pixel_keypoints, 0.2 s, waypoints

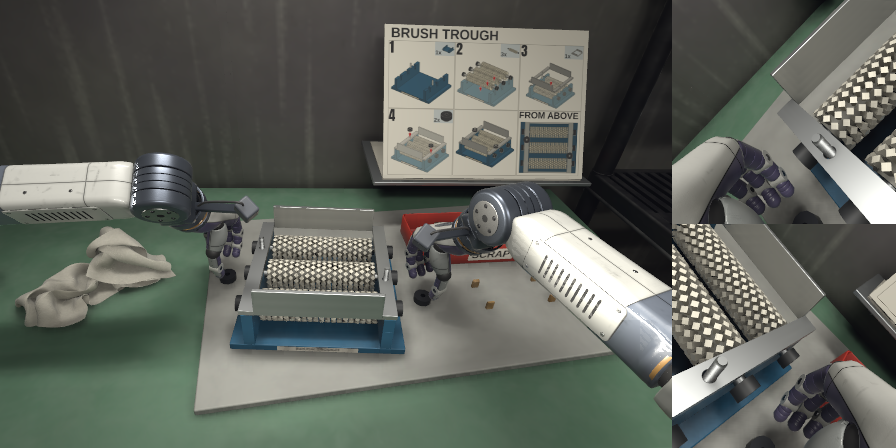R 148 95 664, -4 83 56, -37 -54 76, 39, tips 15 20 124, 21 74 125, 4 74 125, -13 75 122, -28 76 110. L -190 62 691, -4 83 56, -18 55 -82, 40, tips 15 -19 124, 21 -74 125, 4 -74 125, -12 -75 122, -27 -76 109. Base. Camera 507, 4 -83 -56

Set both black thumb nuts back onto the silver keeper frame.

R599503510596607512578576506t500499500m500499500r500500500 L382471509385574511398545505t500500500m500500500r500500500l500500500 B500500500
